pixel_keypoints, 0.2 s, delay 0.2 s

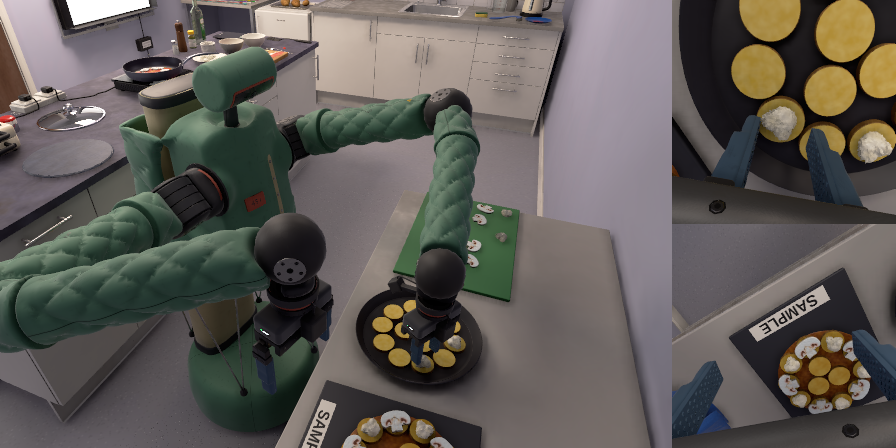R -58 199 671, -1 81 58, 61 -46 65, 110. L 180 256 898, -1 81 58, 81 -34 48, 40. Camera 775, 1 -81 -58

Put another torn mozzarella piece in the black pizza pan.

R457610500 L613578546615633542595652544
